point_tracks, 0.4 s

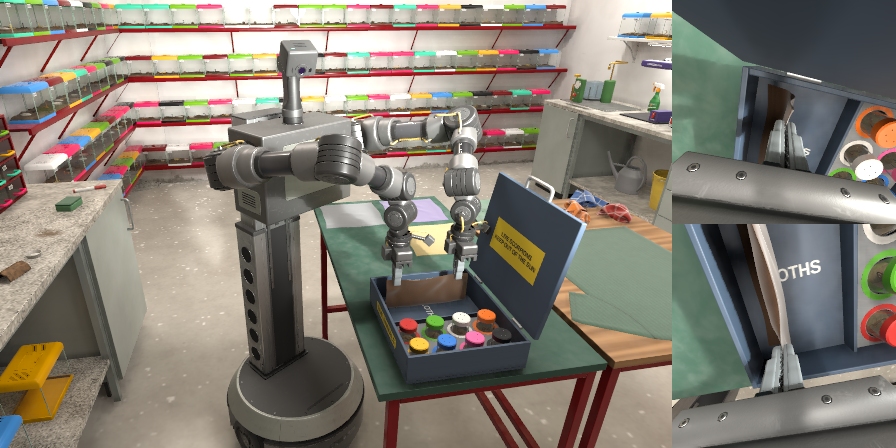R 174 163 1302, 0 91 42, 18 41 -89, 2. L 359 148 1332, 0 91 42, 18 41 -89, 2. Base. Camera 799, 0 -91 -42
0: (397.7, 242.4, 1.251)
1: (394.2, 277.4, 1.312)
2: (396.5, 281.4, 1.292)
10: (461.1, 236.8, 1.281)
11: (458.0, 275.0, 1.322)
12: (454.8, 271.1, 1.342)
base: (0.000, 0.000, 0.000)

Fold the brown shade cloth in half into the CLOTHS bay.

0: (399.4, 251.6, 1.242)
1: (395.9, 286.5, 1.301)
2: (398.1, 290.4, 1.283)
10: (463.0, 245.6, 1.272)
11: (459.6, 283.7, 1.314)
12: (456.8, 280.1, 1.332)
